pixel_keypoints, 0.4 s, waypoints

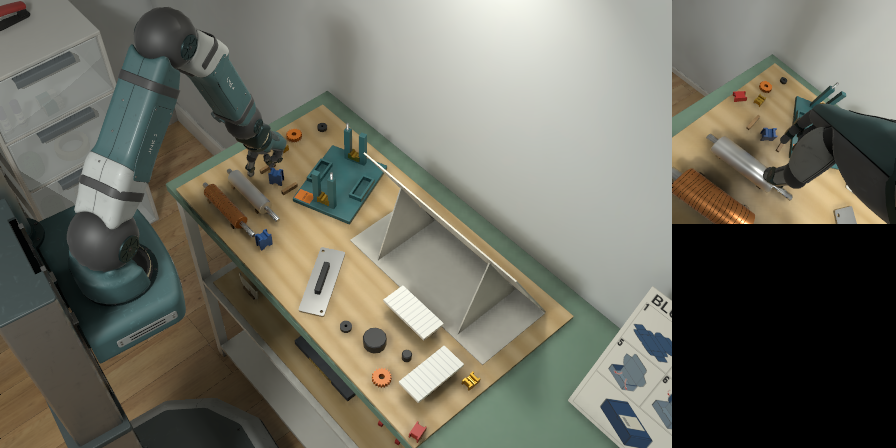R -170 -131 1826, -27 63 73, 73 -36 58, 28, tips 15 17 124, 15 77 126, 6 43 74. Base. Camera 1467, -2 -62 -78

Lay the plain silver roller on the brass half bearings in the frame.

R430380525406437522425428524t500500500i500500500m500500500 B500500500
